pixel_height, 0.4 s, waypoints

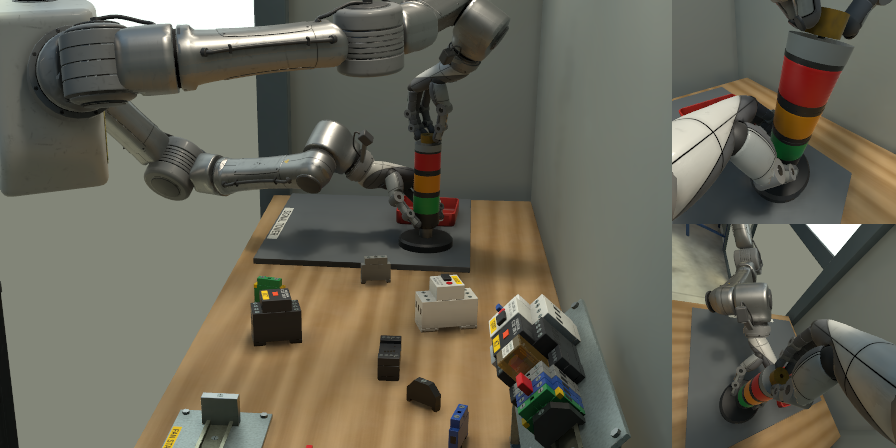R 169 426 1796, 0 100 -1, -67 1 74, 23, tips 15 30 134, 25 69 135, 7 69 135, -11 65 131. L 168 591 1794, 49 72 -50, -70 -1 -71, 40, tips 14 -23 133, 25 -79 135, 7 -81 136, -11 -73 132. Base. Camera 656, 0 32 95, 100 1 0

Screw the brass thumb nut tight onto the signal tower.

R428132231501587500483t502519495i499488497m500496498r500497500 L425220060501500500485t502462487i497526492m499517494r500500500
